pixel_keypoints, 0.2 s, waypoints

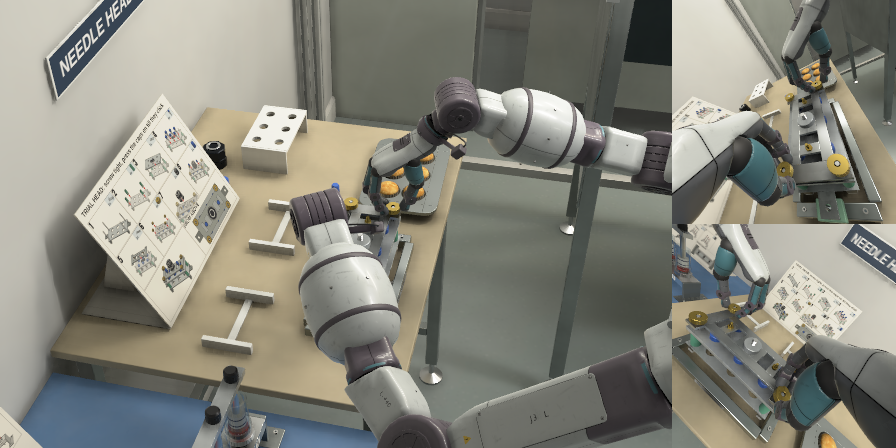R 118 -41 1942, 2 77 64, -100 0 4, 19, tips 21 38 152, 34 79 154, 9 77 154. L -22 86 1799, 1 78 63, 15 62 -77, 19, tips 22 -38 153, 34 -77 155, 9 -77 155. Base. Camera 1349, -3 -77 -64

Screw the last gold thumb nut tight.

R558397499562469498551465501t502511497i499492498m500494498 L485492500486573503489559497t501487496i499508497m500506498 B500500500
